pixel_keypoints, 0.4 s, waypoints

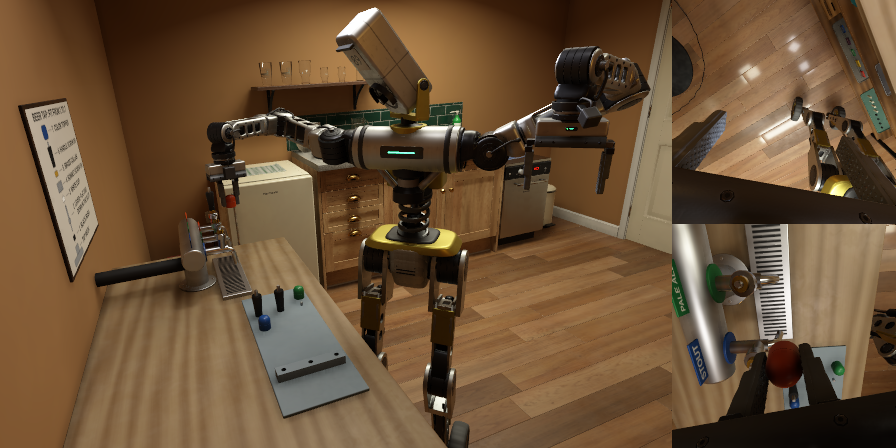R -327 -70 1294, 5 94 33, 86 -21 47, 31. L 426 -74 786, 5 94 34, -91 -10 40, 110. Base. Camera 641, -5 -94 -34

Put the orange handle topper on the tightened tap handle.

R371379567371435564381431567 L733343500 B500500500
